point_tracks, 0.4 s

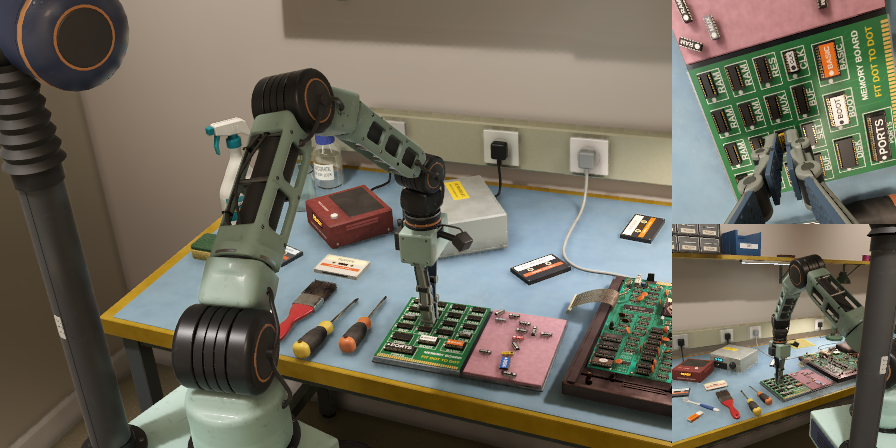R 170 159 1721, 10 88 45, -40 45 -79, 7. Base. Camera 1815, -10 -88 -46
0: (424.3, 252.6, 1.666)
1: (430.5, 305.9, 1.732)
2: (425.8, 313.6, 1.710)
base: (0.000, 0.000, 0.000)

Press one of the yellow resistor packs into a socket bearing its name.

0: (424.2, 251.2, 1.665)
1: (431.3, 303.1, 1.734)
2: (424.8, 313.7, 1.705)
